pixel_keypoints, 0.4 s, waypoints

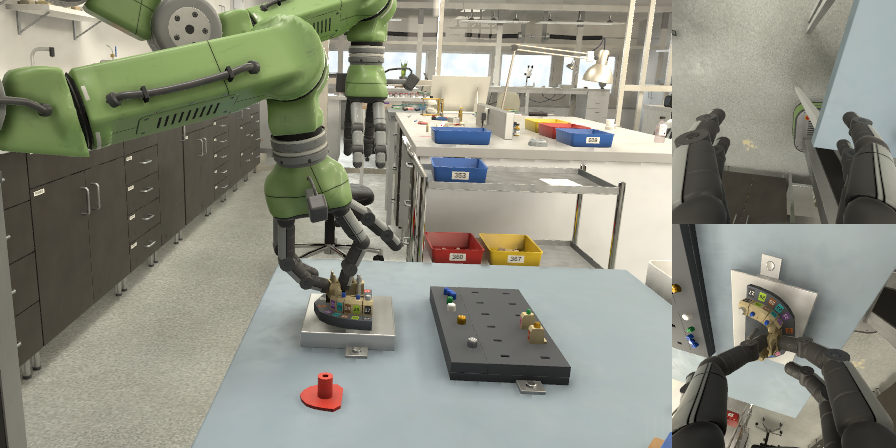R -18 62 755, 13 89 44, -97 21 -14, 8, tips 18 -23 147, 18 1 142, -18 8 146, -18 -99 132. L 46 -120 1099, -2 97 24, 9 24 -97, 126, tips 18 74 147, 18 -74 147, -18 -74 147, -18 74 147. Base. Camera 298, 2 -97 -24

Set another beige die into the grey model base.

R467446501492582501476587502t500511497i500489494 L528288500 B500500500
